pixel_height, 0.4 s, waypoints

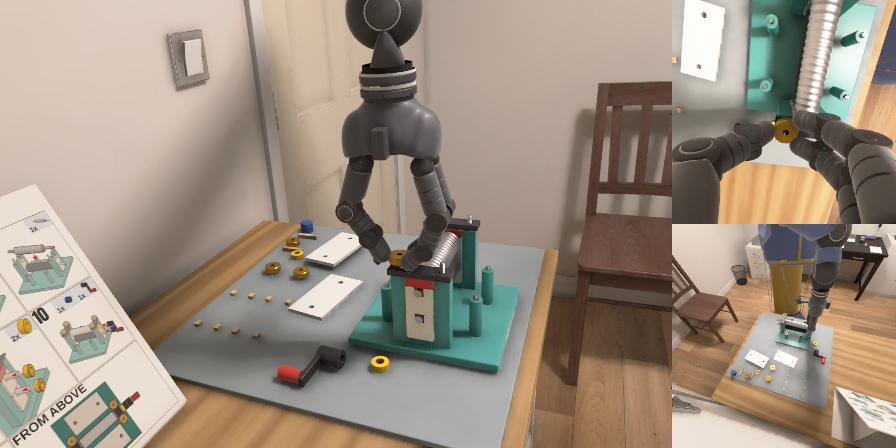R 49 280 586, 1 100 -1, 94 -1 -35, 15, tips 0 -20 177, 15 18 178, -15 17 178. Camera 429, -3 38 92, 100 8 0

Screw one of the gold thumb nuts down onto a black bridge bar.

R398247148501593500485t500511496i500493498m500493497
